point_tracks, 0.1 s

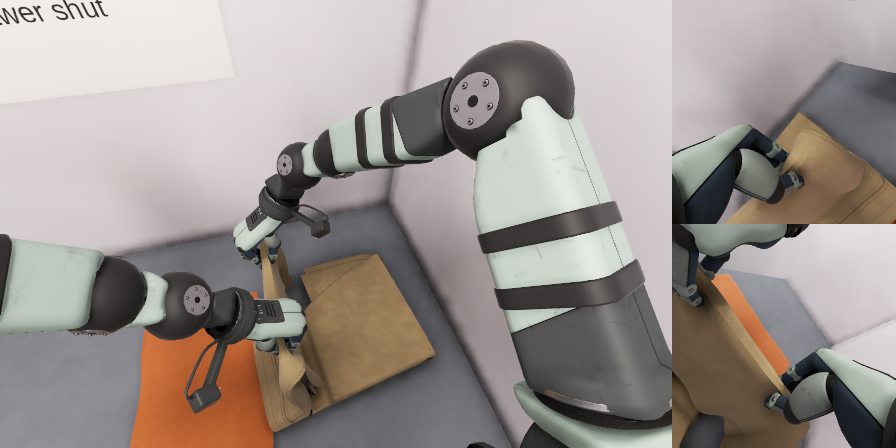R -131 67 591, 4 65 76, -93 30 -22, 2, tips 13 26 104, 18 42 105, 4 40 106, -11 40 103. L -72 183 491, -1 66 75, -93 27 -25, 2, tips 12 -23 104, 18 -38 104, 4 -38 106, -11 -39 103. Base. Head -17 49. Camera 1524, 0 -66 -75
0: (246.2, 215.8, 0.500)
1: (268.2, 258.3, 0.594)
2: (256.3, 262.3, 0.589)
3: (0.013, 0.026, 0.104)
4: (0.018, 0.042, 0.105)
5: (0.004, 0.040, 0.106)
6: (-0.011, 0.040, 0.103)
10: (276.8, 307.8, 0.401)
11: (279.7, 347.7, 0.489)
12: (294.1, 342.3, 0.494)
13: (0.012, -0.023, 0.104)
14: (0.018, -0.038, 0.104)
15: (0.004, -0.038, 0.106)
16: (-0.011, -0.039, 0.103)
base: (0.000, 0.000, 0.000)
head: (-0.299, 0.850)

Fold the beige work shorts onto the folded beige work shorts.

0: (257.9, 217.9, 0.513)
1: (278.3, 258.8, 0.607)
2: (267.8, 262.5, 0.603)
3: (0.019, 0.068, 0.080)
4: (0.014, 0.015, 0.089)
5: (0.005, 0.025, 0.097)
6: (-0.010, 0.038, 0.102)
10: (291.6, 307.7, 0.413)
11: (292.8, 346.2, 0.502)
12: (305.2, 341.4, 0.506)
13: (0.018, -0.062, 0.083)
14: (0.014, -0.016, 0.090)
15: (0.005, -0.026, 0.097)
16: (-0.011, -0.039, 0.102)
head: (-0.301, 0.851)
